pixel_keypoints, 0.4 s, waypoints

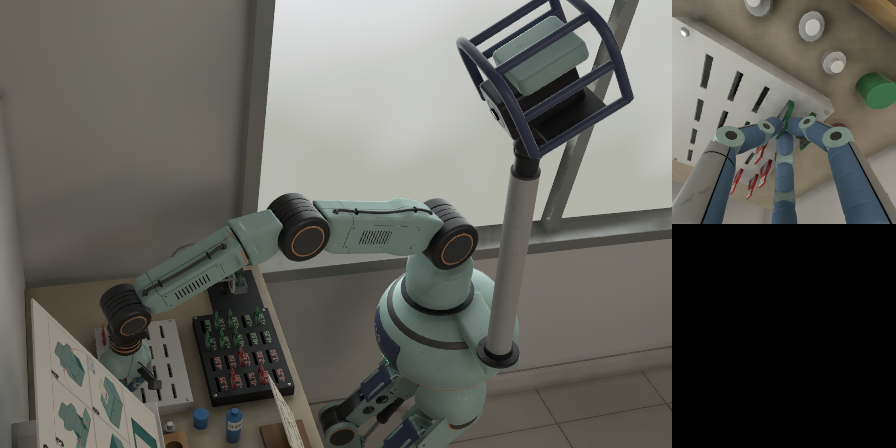R -420 325 1687, -18 68 71, -94 9 -32, 5, tips 0 -11 148, 9 6 147, -8 6 148. Base. Camera 1383, 12 -79 -60

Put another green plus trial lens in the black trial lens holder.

R291662485305712489279717484t500529479i469481472m531480471 B500500500
